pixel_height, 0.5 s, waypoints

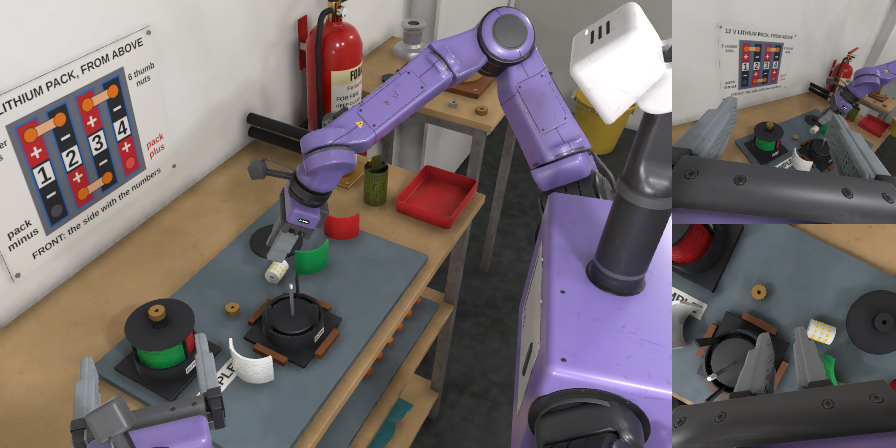R -101 715 819, -43 90 -2, -10 -3 99, 24. L -179 484 386, -28 7 96, 96 0 28, 94. Base. Camera 849, 0 63 78, 100 0 0

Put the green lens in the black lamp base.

R314240092513454450500 L146362365 B500500500
